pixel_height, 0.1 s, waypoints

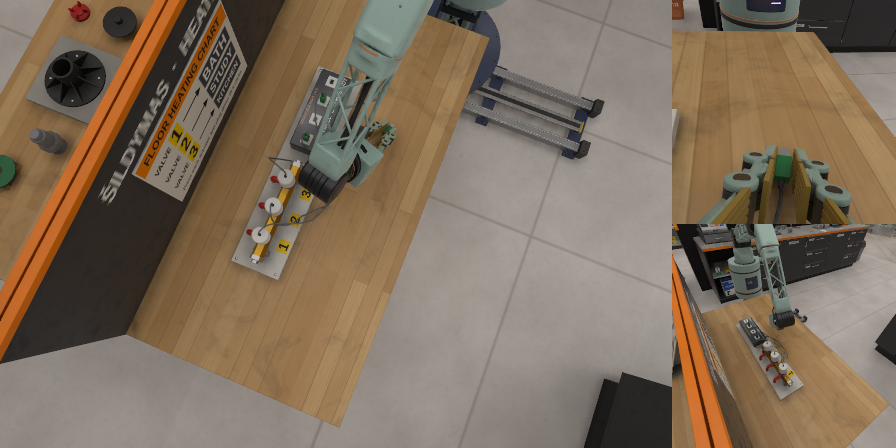R 139 1082 430, 49 64 58, 76 0 -65, 17. Camera 1119, 0 99 15, 100 0 0

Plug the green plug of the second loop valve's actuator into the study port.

R385122082494513521490
